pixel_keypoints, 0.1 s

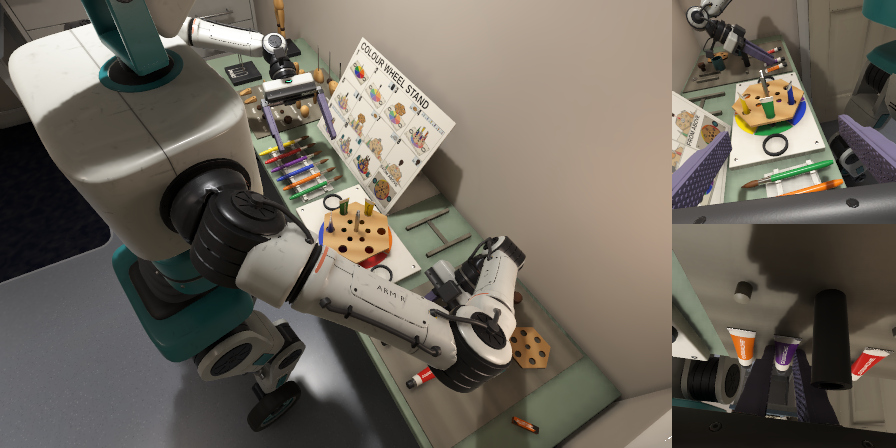R 147 231 776, -67 66 34, 46 73 -50, 22. L -73 -212 910, 33 94 -8, -92 31 -24, 128. Base. Camera 787, 2 -58 -82

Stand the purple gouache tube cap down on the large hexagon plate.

R609608496562646494571666500 L455311500 B500500500
